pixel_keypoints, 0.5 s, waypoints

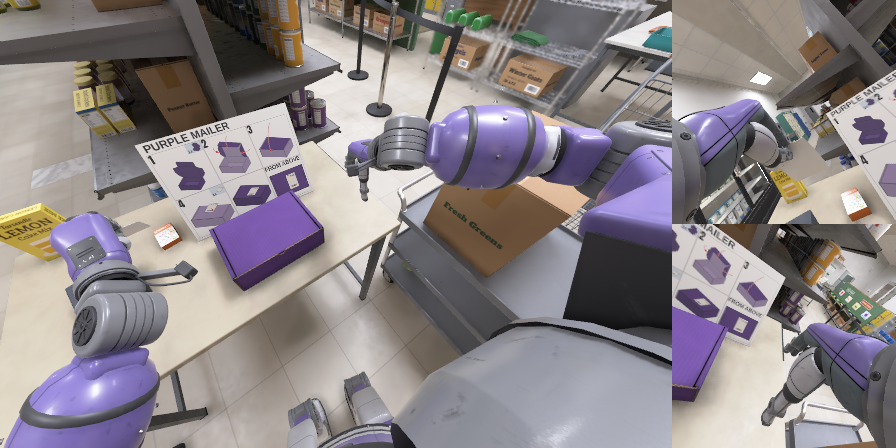R 52 -114 563, -4 48 88, -31 -84 44, 96, tips 15 -10 124, 21 100 126, 4 104 126, -12 105 121. L -406 14 409, -55 -6 83, 44 82 36, 0, tips 15 -41 124, 21 -51 126, 4 -53 124, -12 -46 121. Base. Camera 1410, 0 -59 -81

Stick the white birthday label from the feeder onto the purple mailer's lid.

R526374500528458500512406500t500501501i500504499m500500500r500500500 L373476701376480662370468667t502489496i499509496m500504498r500499500
